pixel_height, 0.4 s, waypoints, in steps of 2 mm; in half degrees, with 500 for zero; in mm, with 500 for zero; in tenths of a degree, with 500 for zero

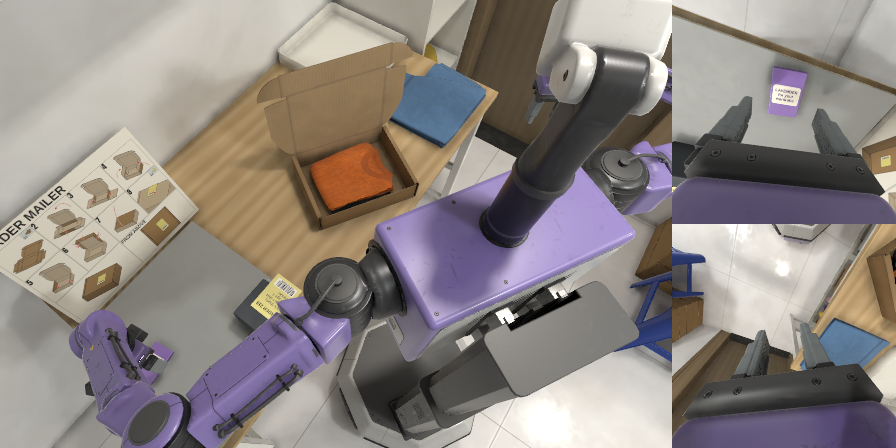R 484 819 708, 0 100 0, -100 0 5, 45. L -447 1018 187, 1 100 0, -87 1 48, 85. Base. Camera 1867, -1 89 46, 100 1 0

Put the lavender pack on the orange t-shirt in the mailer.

R541115524 L153360396500496501500 B500500500
